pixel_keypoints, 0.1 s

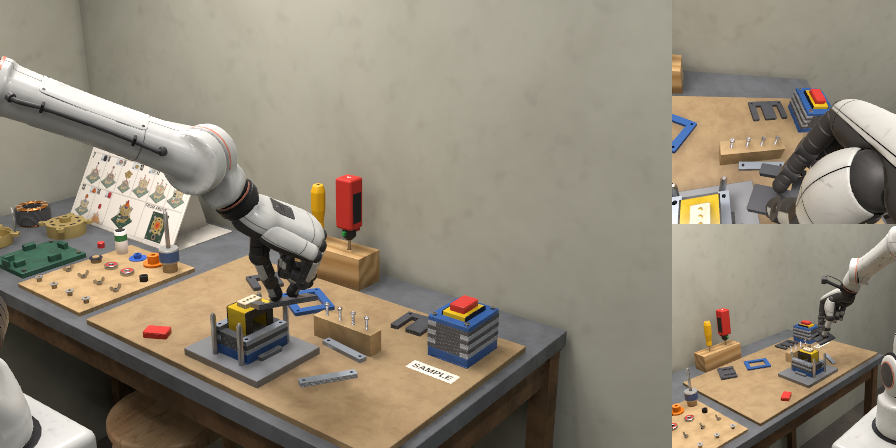R -82 102 1332, -8 83 56, 97 -7 24, 0, tips 19 53 177, 23 81 178, 9 64 89, -15 61 79, -31 60 72. Base. Camera 1496, -2 -94 -33

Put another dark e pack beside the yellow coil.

R456507501443598501455595503t504520493i503480493m500499501r500500500l501499500 B500500500
